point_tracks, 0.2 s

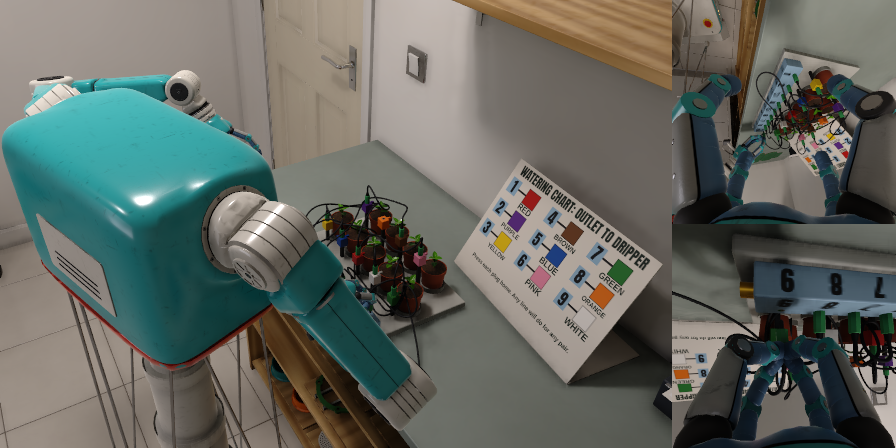R 64 166 1326, 64 18 75, -11 -94 31, 0, tips 0 -6 119, 5 0 118, 0 8 121, -10 0 121. L -234 -142 1495, 52 77 36, 2 -43 90, 99, tips 0 56 123, 56 0 123, 0 -56 123, -56 0 124. Base. Camera 1003, 0 -81 -59
0: (328.4, 296.6, 1.237)
1: (365.6, 306.4, 1.323)
2: (364.5, 296.9, 1.330)
3: (0.000, -0.006, 0.119)
4: (0.005, 0.000, 0.118)
5: (0.000, 0.008, 0.121)
6: (-0.010, 0.000, 0.121)
10: (206.9, 121.4, 1.452)
11: (240.5, 155.0, 1.549)
12: (232.7, 172.3, 1.442)
13: (0.000, 0.056, 0.123)
14: (0.056, 0.000, 0.123)
15: (0.000, -0.056, 0.123)
16: (-0.056, 0.000, 0.124)
base: (0.000, 0.000, 0.000)

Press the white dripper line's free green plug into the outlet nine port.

0: (328.6, 296.5, 1.236)
1: (365.8, 306.3, 1.323)
2: (364.7, 297.0, 1.329)
3: (0.000, 0.006, 0.111)
4: (-0.014, 0.000, 0.104)
5: (0.000, -0.017, 0.102)
6: (0.015, 0.000, 0.103)
10: (207.0, 121.4, 1.452)
11: (240.5, 155.0, 1.549)
12: (232.7, 172.4, 1.441)
16: (-0.056, 0.000, 0.123)
